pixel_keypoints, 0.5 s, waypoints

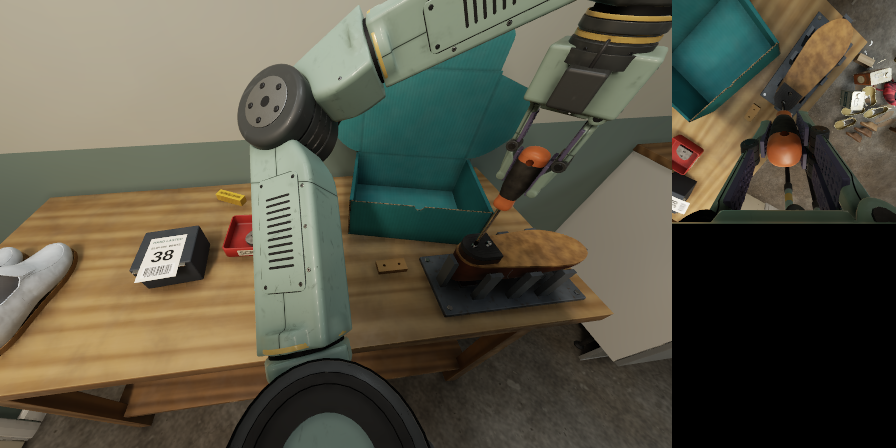R 264 -72 341, 2 67 74, 70 52 -49, 31. Base. Head -4 46. Camera 498, 0 -69 -72

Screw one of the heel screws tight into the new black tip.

R746286505683414504686439502 B500500500 E499499
